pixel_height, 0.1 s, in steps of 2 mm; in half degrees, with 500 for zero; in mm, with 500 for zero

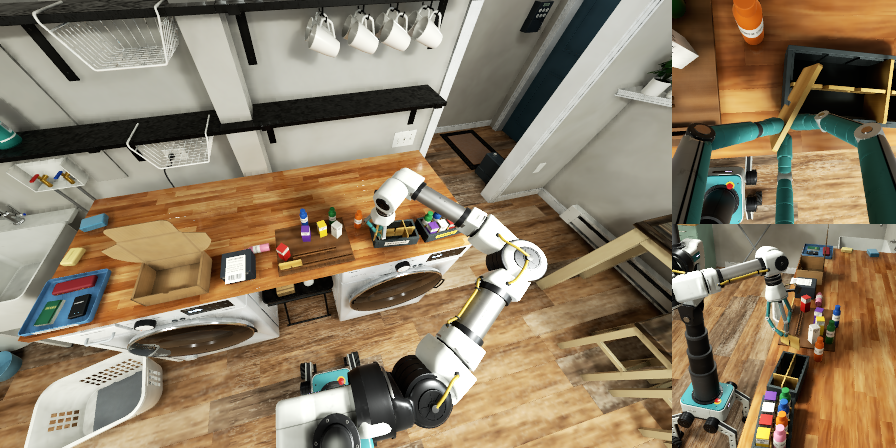R 167 766 530, 4 97 24, 95 4 -32, 7, tips 0 -6 200, 10 6 200, -9 6 200. Camera 1935, 0 80 59, 100 0 0

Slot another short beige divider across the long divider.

R391226585505473497499t500516494i498487497m503488497
